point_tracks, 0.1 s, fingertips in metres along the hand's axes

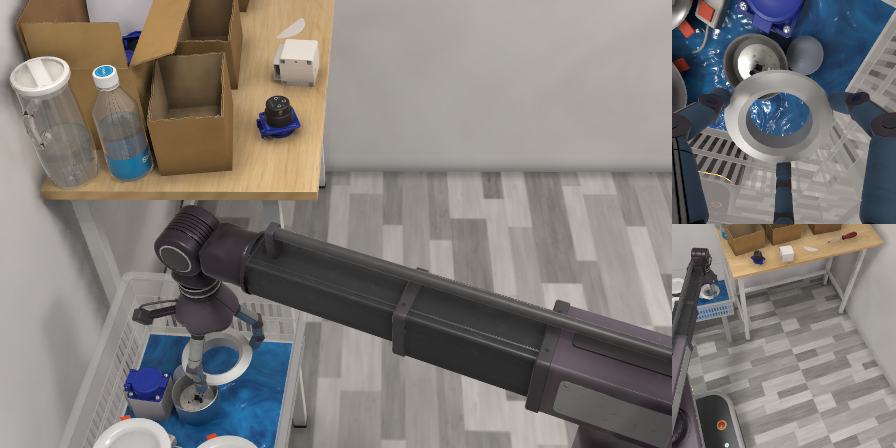R -181 191 1263, 4 69 72, 28 -70 66, 101, tips 0 -64 147, 48 28 147, -49 28 147. Camera 1507, -4 -69 -72
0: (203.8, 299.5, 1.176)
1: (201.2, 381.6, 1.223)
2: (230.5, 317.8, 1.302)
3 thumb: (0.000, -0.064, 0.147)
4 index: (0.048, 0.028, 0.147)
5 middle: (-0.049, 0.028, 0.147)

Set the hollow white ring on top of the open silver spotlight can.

0: (184.8, 313.8, 1.160)
1: (177.9, 390.2, 1.214)
2: (217.4, 336.7, 1.279)
3 thumb: (0.000, -0.059, 0.147)
4 index: (0.040, 0.024, 0.147)
5 middle: (-0.041, 0.024, 0.147)
